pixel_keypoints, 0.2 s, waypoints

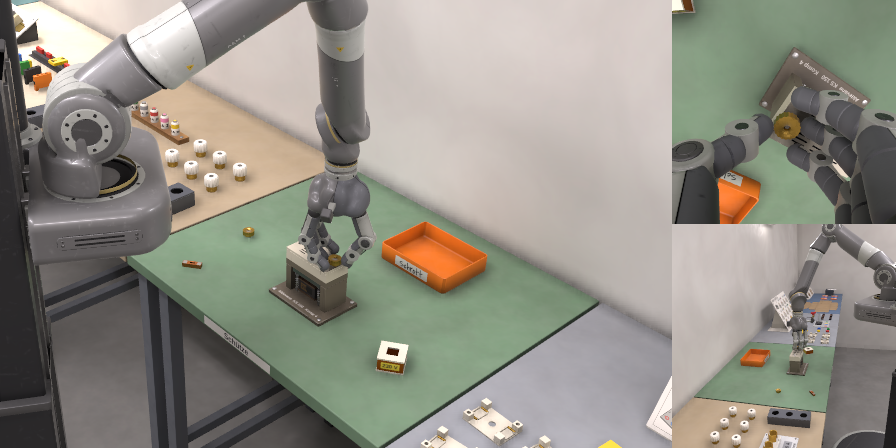R 1 58 1816, -4 85 52, -95 -19 24, 25, tips 0 -22 175, 30 15 176, 0 26 179, -30 14 176. Base. Camera 1123, 4 -85 -52

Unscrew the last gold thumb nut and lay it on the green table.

R502460500509551494490534505t500494500i500510501m500504499r500510501
